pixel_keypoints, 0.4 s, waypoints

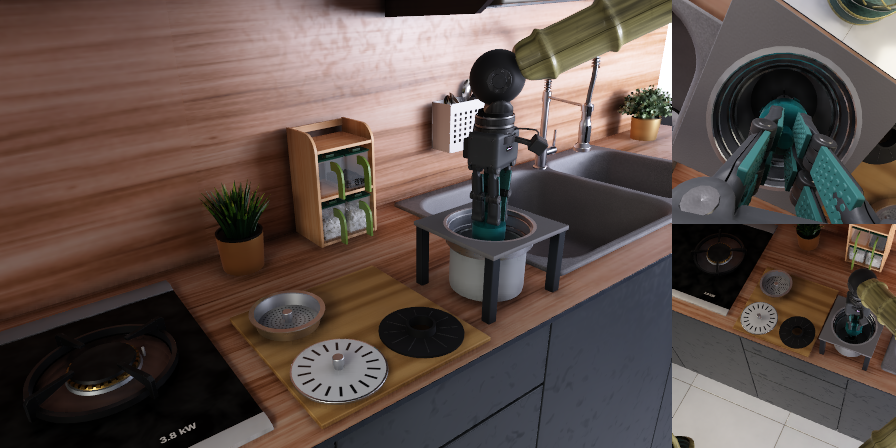R 273 -23 918, 6 92 39, -68 32 -65, 13. Camera 507, -6 -92 -39

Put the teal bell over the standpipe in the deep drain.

R653433527653523522647530530
